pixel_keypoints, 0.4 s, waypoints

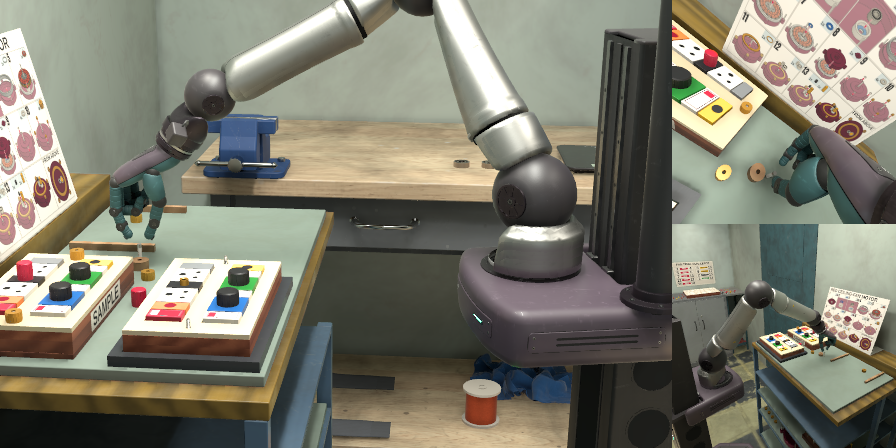R -299 10 1619, -1 96 29, -100 -3 9, 8, tips 15 31 124, 15 63 125, 6 44 74, -10 40 66, -21 39 59. Base. Camera 547, 0 -96 -29

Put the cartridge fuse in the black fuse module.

R299410503310525503297524502t500505500i500496500m500500500r500500500l500500500 B500500500
